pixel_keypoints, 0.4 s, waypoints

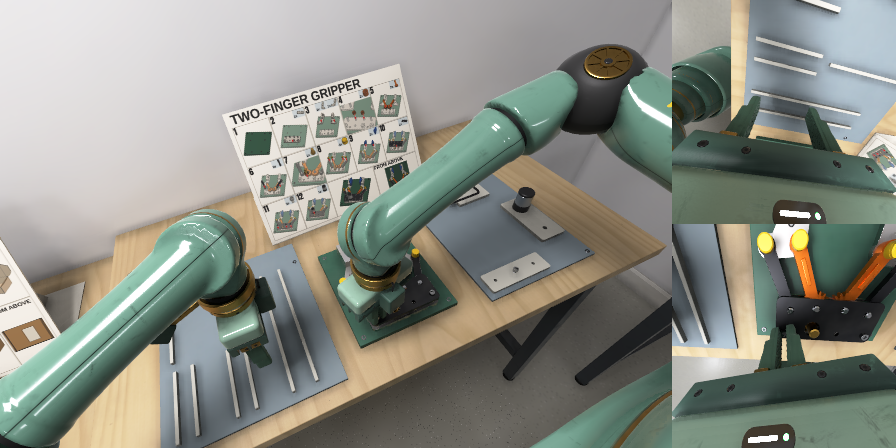R 69 154 552, 10 69 72, 77 -51 38, 9. L -119 171 487, 10 69 72, -38 -64 67, 64. Base. Camera 556, -10 -69 -72

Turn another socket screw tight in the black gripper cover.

R538572497527629517552635478 L396605499416632500428706500 B500501500
